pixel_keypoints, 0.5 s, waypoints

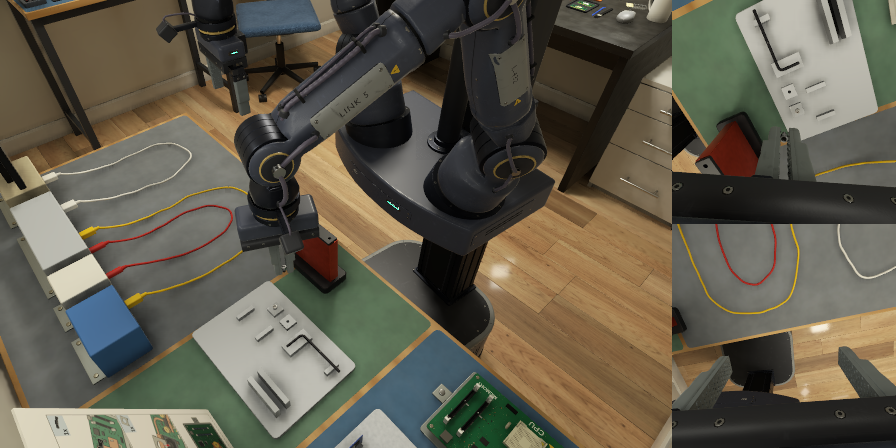R -208 -255 883, 1 69 72, -57 -59 57, 110. L -83 64 707, 0 69 72, -97 19 -17, 7. Base. Camera 699, -1 -69 -72

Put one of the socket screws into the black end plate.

R382215500409328500381286500 L448398558451490547458478556 B500500500
